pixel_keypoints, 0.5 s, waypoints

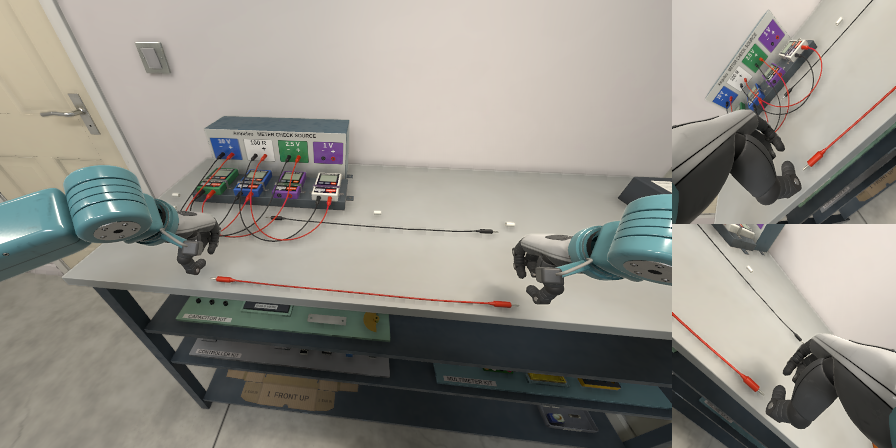R 329 108 448, 10 80 60, 10 -61 79, 10, tips 18 29 106, 18 64 107, 6 44 74. L -248 70 495, -9 78 61, -10 60 -79, 10, tips 17 -30 106, 18 -65 108, 6 -43 74. Base. Head 6 38. Camera 421, 0 -79 -61

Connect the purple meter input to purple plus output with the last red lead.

R704535555684619544675596550t500500500i500500500m500499500 L363499556375576554380562543t500500500i500500500m500500500
